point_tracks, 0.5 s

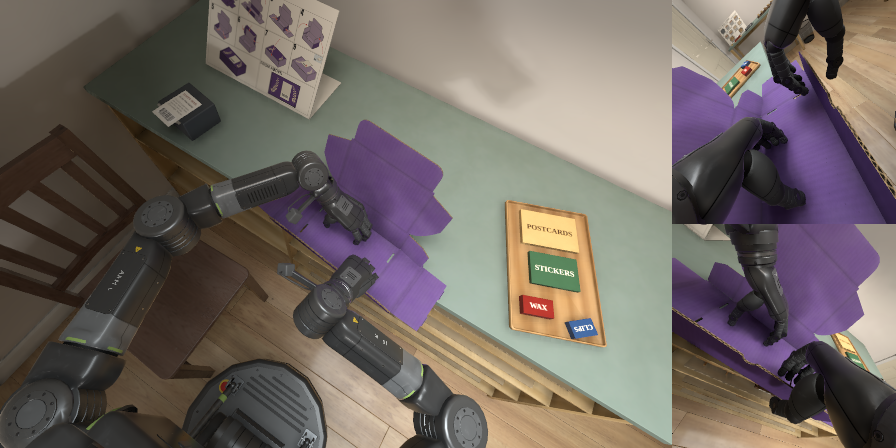R 29 127 762, 2 33 94, 63 -74 25, 32, tips 15 22 124, 21 69 126, 4 70 125, -13 70 122, -28 72 109. L 20 23 850, -4 41 91, -88 -44 16, 76, tips 15 2 124, 22 -86 126, 4 -93 125, -12 -94 121, -27 -95 107. Base. Camera 1602, 5 -40 -91
0: (348.6, 266.5, 0.649)
1: (340.4, 285.4, 0.756)
2: (354.2, 268.1, 0.769)
3: (0.015, 0.022, 0.124)
4: (0.021, 0.069, 0.126)
5: (0.004, 0.070, 0.125)
6: (-0.013, 0.070, 0.122)
7: (-0.028, 0.072, 0.109)
10: (345.8, 211.5, 0.741)
11: (326.7, 223.6, 0.858)
12: (359.0, 239.9, 0.842)
13: (0.015, 0.002, 0.124)
14: (0.022, -0.086, 0.126)
15: (0.004, -0.093, 0.125)
16: (-0.012, -0.094, 0.121)
17: (-0.027, -0.095, 0.107)
base: (0.000, 0.000, 0.000)

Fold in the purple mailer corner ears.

0: (348.8, 266.2, 0.650)
1: (343.1, 282.2, 0.759)
2: (352.0, 270.9, 0.767)
3: (0.015, 0.030, 0.124)
4: (0.021, 0.057, 0.126)
5: (0.004, 0.060, 0.125)
6: (-0.013, 0.058, 0.122)
7: (-0.027, 0.062, 0.109)
10: (346.1, 214.2, 0.753)
11: (326.1, 225.3, 0.869)
12: (358.1, 241.6, 0.856)
13: (0.015, -0.002, 0.124)
14: (0.021, -0.093, 0.125)
15: (0.004, -0.093, 0.126)
16: (-0.013, -0.094, 0.121)
17: (-0.028, -0.095, 0.107)
